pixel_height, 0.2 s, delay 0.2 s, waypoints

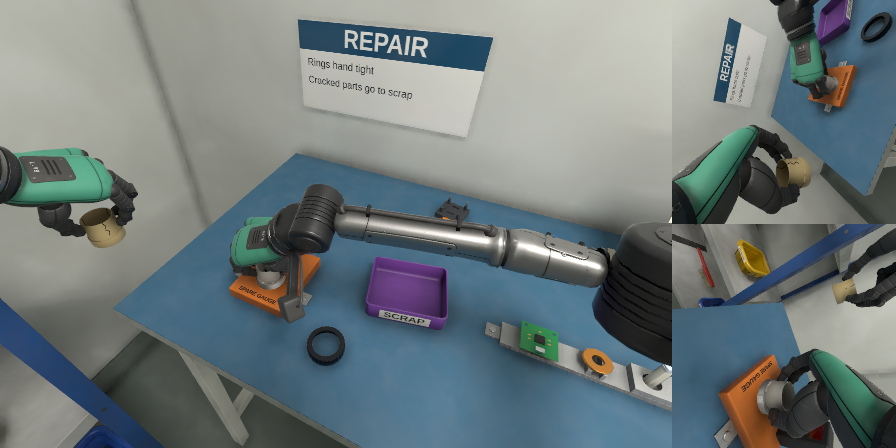R -119 429 378, 5 90 43, -99 0 12, 34, tips 15 21 124, 23 70 125, 6 69 125, -10 43 56, -22 42 51. L -327 295 348, -32 87 36, -75 0 -67, 34, tips 15 -20 124, 24 -69 126, 6 -70 126, -10 -43 56, -22 -42 51. Base. Head 1 32. Camera 480, 0 66 76, 100 0 0

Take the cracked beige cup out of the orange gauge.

R266268050500500500511t500493500i500507500m500508500r500500501l500500501 L099219185500500500485t501484497i499508498m500509497r500500500l501501501 B500500500 E501500
